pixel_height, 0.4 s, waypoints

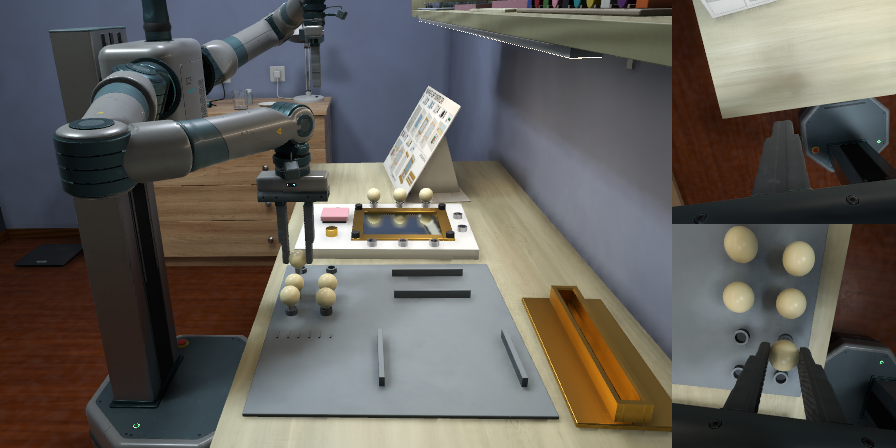R -87 445 993, 0 100 0, -100 0 8, 34. L -65 210 1750, 0 100 0, -5 0 -100, 0. Base. Camera 512, -1 36 93, 100 3 0

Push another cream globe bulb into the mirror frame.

R331223110500500500491 L316082301500500500501 B500500500
